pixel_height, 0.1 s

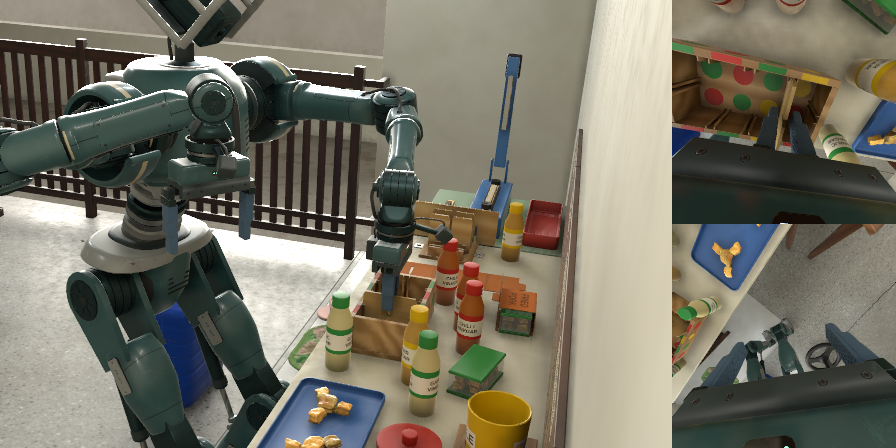R -166 444 1120, -1 100 0, -80 -1 -60, 110. L 125 619 1300, 0 100 1, -30 1 -95, 18. Base. Camera 703, 2 35 94, 100 -5 0

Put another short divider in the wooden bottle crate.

R208236259 L390279123500500500506
